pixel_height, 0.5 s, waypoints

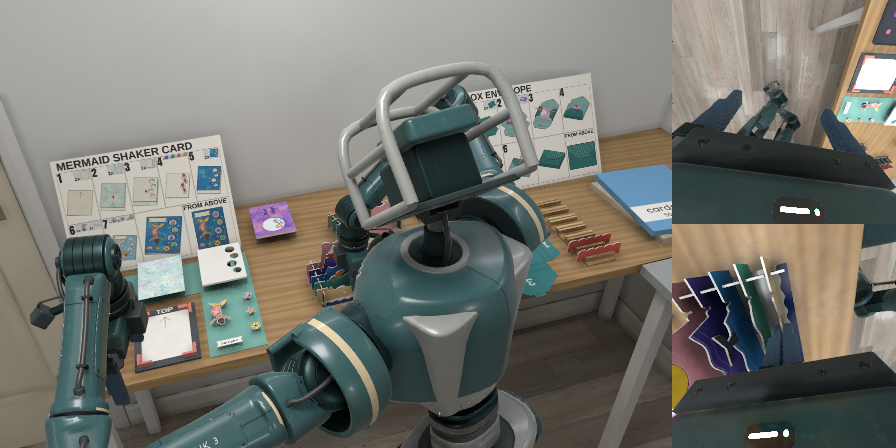R 6 964 1060, 0 100 0, 29 0 -96, 1. L -342 705 610, 0 100 1, -9 -1 100, 110. Base. Camera 1005, -2 60 80, 100 4 0

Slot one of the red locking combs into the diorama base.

R354283041500500500515 L128363300 B500500500
